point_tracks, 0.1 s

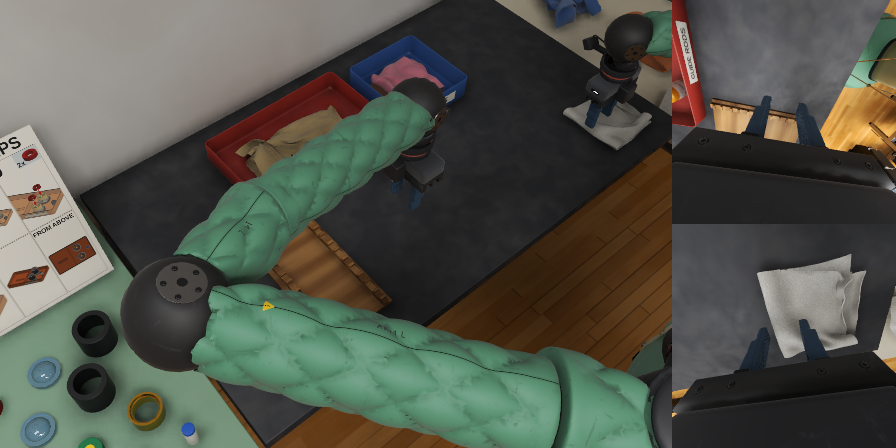R 556 -229 1461, 4 57 82, 78 -53 33, 42. L 120 -52 1199, 0 59 81, 63 63 -46, 36. Base. Camera 1091, 0 -59 -81
0: (614.6, 72.3, 1.362)
1: (588.4, 121.8, 1.451)
2: (607.6, 107.6, 1.471)
10: (410.4, 146.3, 1.102)
11: (415.4, 203.0, 1.186)
12: (393.8, 183.4, 1.212)
base: (0.000, 0.000, 0.000)

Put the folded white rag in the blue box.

0: (614.5, 73.2, 1.363)
1: (588.2, 122.6, 1.452)
2: (607.5, 108.4, 1.472)
